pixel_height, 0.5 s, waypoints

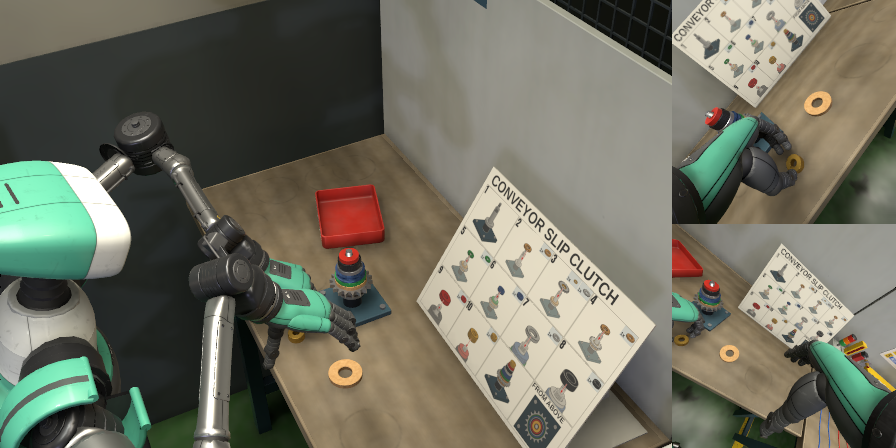R -98 892 813, 0 100 0, 91 0 40, 96, tips 15 -12 123, 21 106 124, 4 106 125, -13 107 122, -28 104 102. L -143 1076 1041, -1 100 0, -100 -1 -5, 29, tips 14 -24 124, 24 -68 125, 6 -69 125, -10 -43 56, -22 -42 51. Base. Camera 1117, -4 63 77, 100 6 0

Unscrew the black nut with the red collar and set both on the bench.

R306346225t500500500 L294270157500503500526t501513500i500486500m500487500r500502506l501502508 B500500500
